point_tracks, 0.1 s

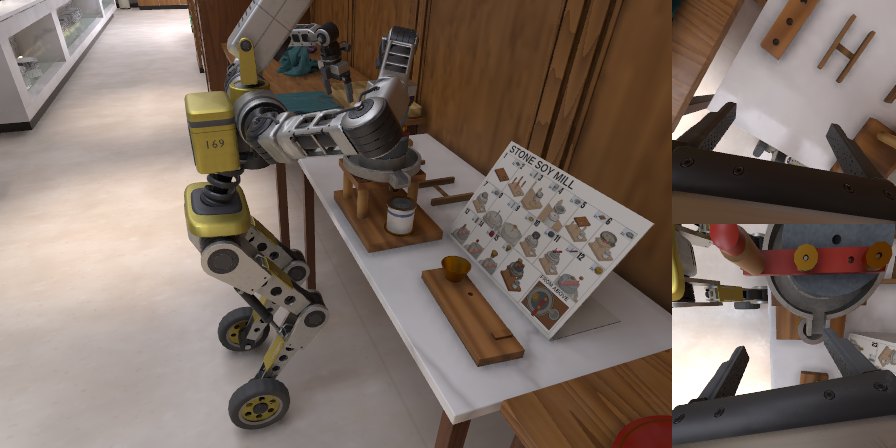R 113 -230 1070, -13 74 66, 86 -24 45, 90. L 11 -449 1526, 19 73 66, 62 43 -66, 110. Base. Camera 697, 1 -84 -54
0: (391.9, 81.8, 0.992)
1: (362.4, 132.0, 1.046)
2: (399.2, 125.5, 1.095)
10: (331.4, 60.4, 1.447)
11: (350.2, 98.4, 1.483)
12: (327.0, 89.7, 1.569)
base: (0.000, 0.000, 0.000)

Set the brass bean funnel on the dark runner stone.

0: (404.7, 103.2, 0.984)
1: (374.4, 152.2, 1.042)
2: (414.6, 147.3, 1.079)
10: (331.4, 60.4, 1.447)
11: (350.2, 98.4, 1.483)
12: (327.0, 89.7, 1.568)
